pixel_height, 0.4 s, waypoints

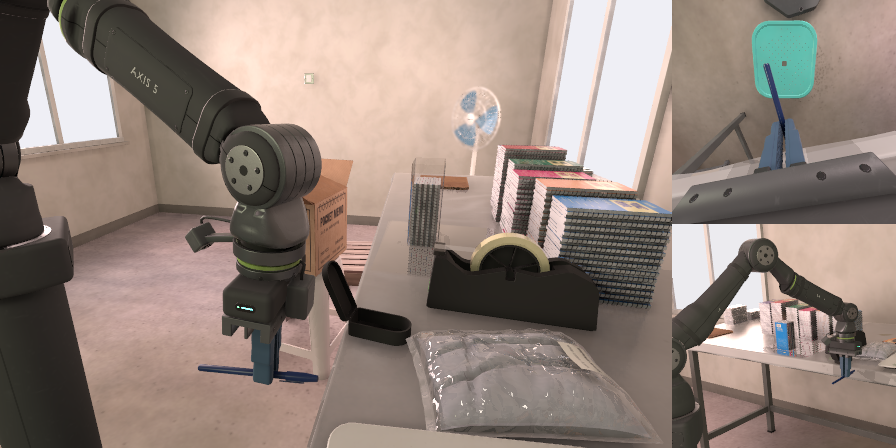R -76 277 351, -8 100 2, 20 0 98, 7. Camera 275, 0 30 95, 100 0 0

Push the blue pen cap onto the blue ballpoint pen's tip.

R268294084500483506494
